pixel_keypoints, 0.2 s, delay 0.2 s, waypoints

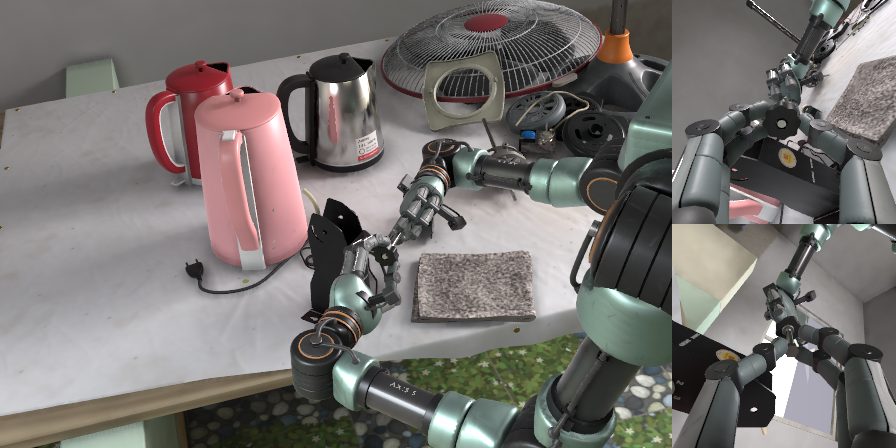R 101 19 1394, -37 53 -76, 50 -57 -65, 7, tips 0 -4 143, 12 22 147, -12 17 146. L 73 51 1339, 42 -57 71, 54 78 31, 25, tips 0 21 145, 12 -21 146, -12 -20 146. Camera 1004, -9 -81 -58

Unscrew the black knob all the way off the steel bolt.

R586458500560521499567511502t500516491i500500500m500476489 L518625498557556493539542507t500475489i500520492m500518494
